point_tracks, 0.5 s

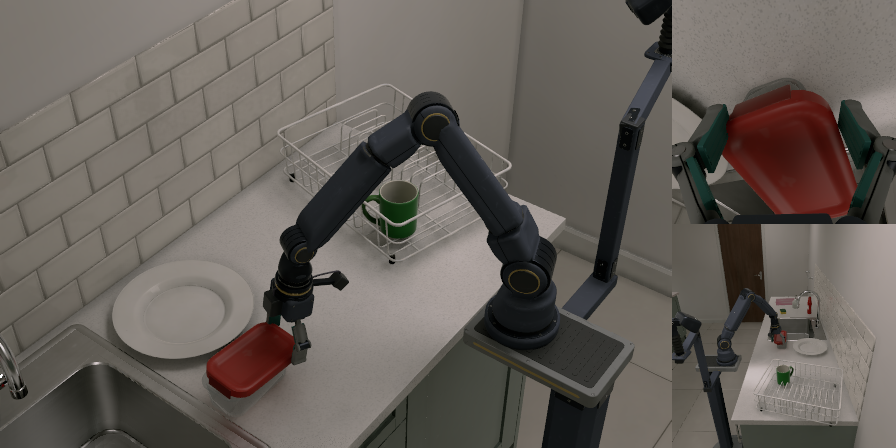R -90 209 1821, -12 77 63, 50 59 -63, 85. Camera 1394, -3 -77 -64
0: (291.1, 291.5, 1.746)
1: (270.9, 321.5, 1.854)
2: (298.6, 360.8, 1.788)

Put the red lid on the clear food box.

0: (281.6, 291.7, 1.752)
1: (264.0, 322.9, 1.858)
2: (289.1, 358.7, 1.798)
